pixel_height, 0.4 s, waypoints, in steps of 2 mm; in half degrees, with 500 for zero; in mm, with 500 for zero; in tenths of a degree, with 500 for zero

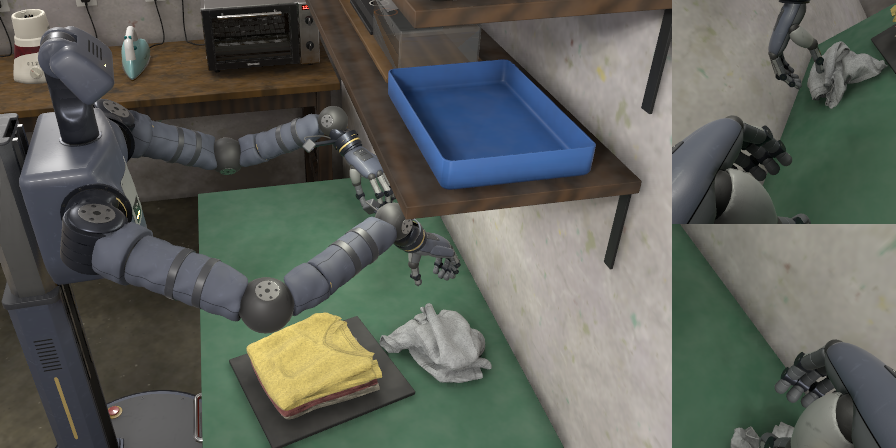R 181 948 1195, 3 100 2, 83 -4 55, 39, tips 15 20 124, 21 74 126, 4 73 126, -13 74 121, -28 76 109. L 69 914 1431, 18 97 -19, -65 26 71, 47, tips 15 -15 124, 21 -78 125, 4 -77 125, -13 -78 122, -27 -80 109. Base. Camera 1856, -1 56 83, 100 2 0

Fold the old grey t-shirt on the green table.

R427304418498505504499t500500500i500500500m500500500r500500500l500500500 L371203471500500500499t500500499l500499500 B500500500
